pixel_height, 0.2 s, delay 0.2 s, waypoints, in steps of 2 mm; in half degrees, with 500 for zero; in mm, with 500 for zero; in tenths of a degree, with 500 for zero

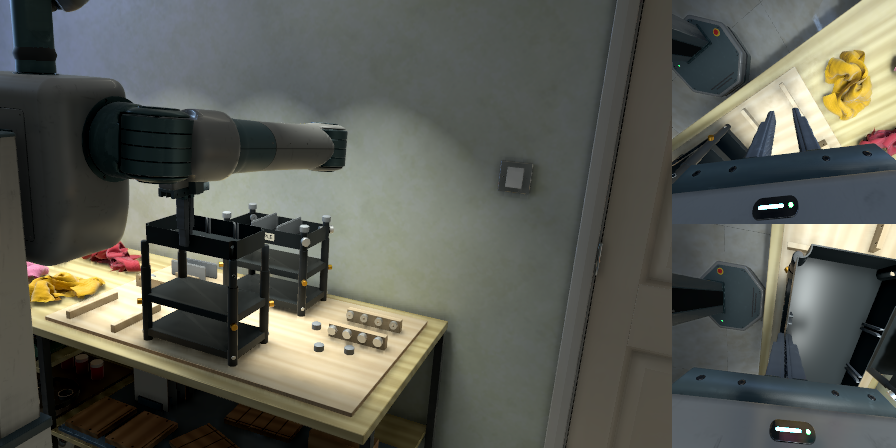R -344 423 1357, 0 100 1, 43 -1 90, 1. L -692 498 1545, 0 100 0, -63 0 77, 32. Base. Camera 1511, 1 26 97, 100 -5 0

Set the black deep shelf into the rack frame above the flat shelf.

R185243539501500499499 L076240507500500500500 B500500500
